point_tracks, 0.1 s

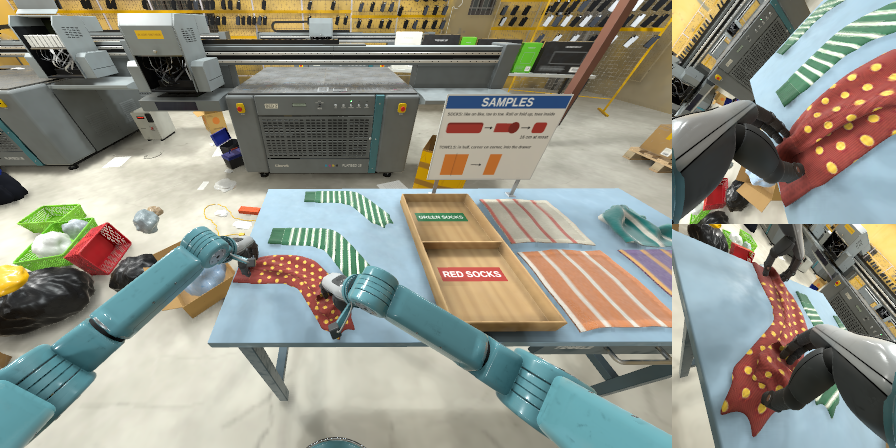R -2 209 581, 0 74 67, -55 -56 62, 59, tips 15 10 124, 21 84 125, 5 84 125. L -258 122 677, 0 74 67, 0 67 -74, 46, tips 16 -16 124, 21 -77 125, 4 -78 125. Base. Head 0 42. Camera 1384, 0 -74 -67
0: (333.9, 276.7, 0.500)
1: (342.8, 316.0, 0.556)
2: (326.2, 292.2, 0.605)
3: (0.015, 0.010, 0.124)
4: (0.021, 0.084, 0.125)
5: (0.005, 0.084, 0.125)
10: (238.2, 235.6, 0.597)
11: (246.6, 272.6, 0.653)
12: (252.7, 254.9, 0.702)
13: (0.016, -0.016, 0.124)
14: (0.021, -0.077, 0.125)
15: (0.004, -0.078, 0.125)
base: (0.000, 0.000, 0.000)
head: (-0.001, 0.735)

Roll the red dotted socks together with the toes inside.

0: (334.7, 277.8, 0.499)
1: (343.5, 317.1, 0.555)
2: (326.9, 293.2, 0.604)
3: (0.015, 0.009, 0.124)
10: (238.1, 236.1, 0.596)
11: (246.6, 273.1, 0.653)
12: (252.7, 255.4, 0.702)
13: (0.015, -0.016, 0.124)
head: (0.001, 0.733)
